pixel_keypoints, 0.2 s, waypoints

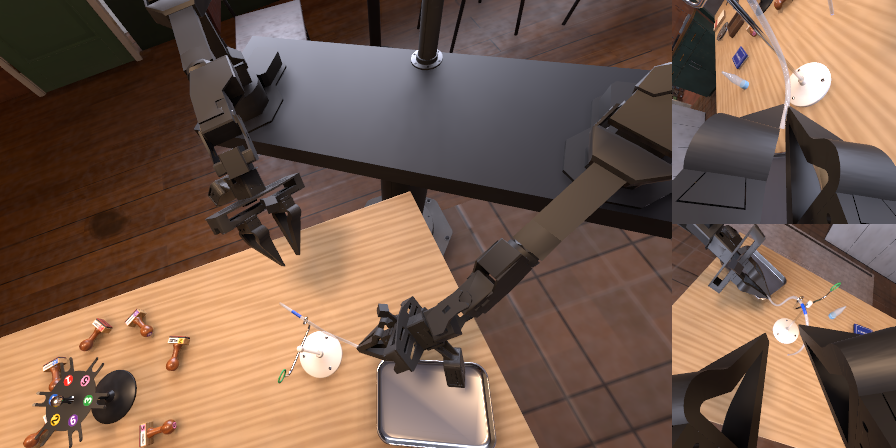R -76 46 487, 39 88 29, -64 48 -59, 30. L 50 220 557, -70 52 48, 37 -31 88, 3. Camera 1495, -16 -42 -90

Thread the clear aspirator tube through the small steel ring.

R414437500461530500438556500 L584646500529679496525688504
